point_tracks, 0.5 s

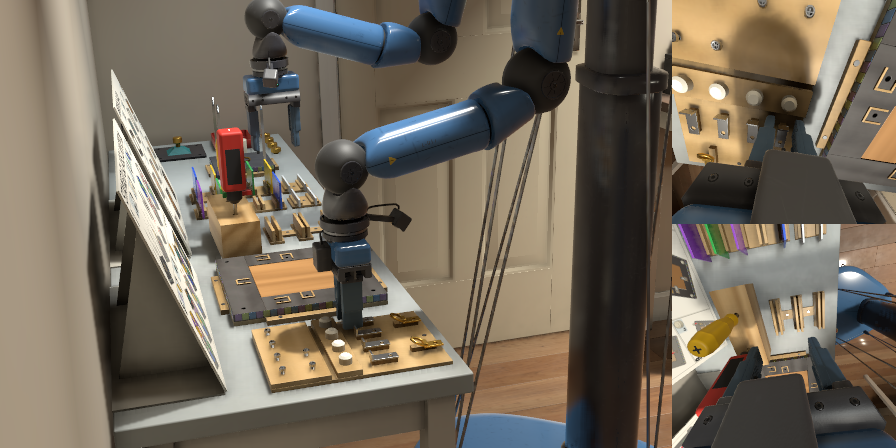R -112 -153 1685, 5 94 32, 96 -13 23, 64. L 19 132 1330, 5 95 32, -23 -30 92, 26. Base. Camera 585, -5 -94 -33
0: (269.4, 75.0, 1.646)
1: (252.0, 142.5, 1.675)
2: (296.5, 137.5, 1.694)
10: (344.5, 236.4, 1.292)
11: (344.5, 308.0, 1.351)
12: (352.3, 320.3, 1.309)
base: (0.000, 0.000, 0.000)

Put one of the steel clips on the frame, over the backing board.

0: (269.5, 75.2, 1.645)
1: (252.0, 142.7, 1.675)
2: (296.5, 137.5, 1.694)
10: (344.9, 236.5, 1.293)
11: (347.0, 311.5, 1.340)
12: (350.4, 316.9, 1.321)
